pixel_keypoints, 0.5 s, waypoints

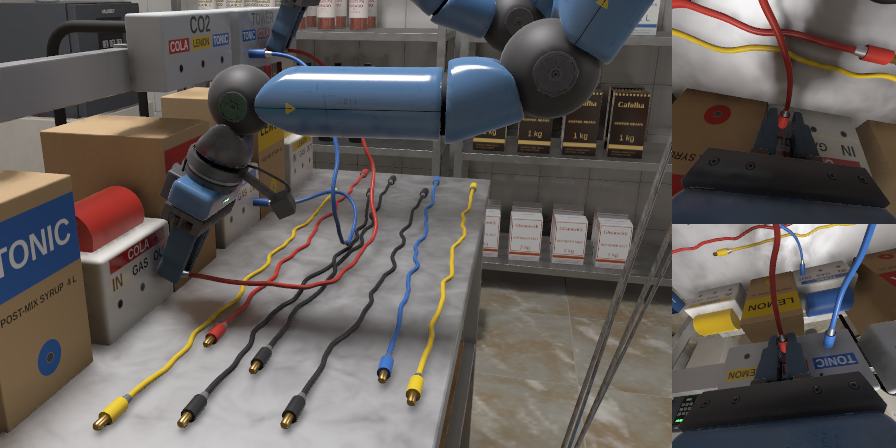R -91 -288 1116, -40 83 39, -26 31 -92, 12. L -192 50 845, -41 82 39, -26 31 -92, 21. Base. Camera 364, 0 -95 -31

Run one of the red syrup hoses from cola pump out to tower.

R469132502442230496437231506 L372435504330570503346553503 B500500500
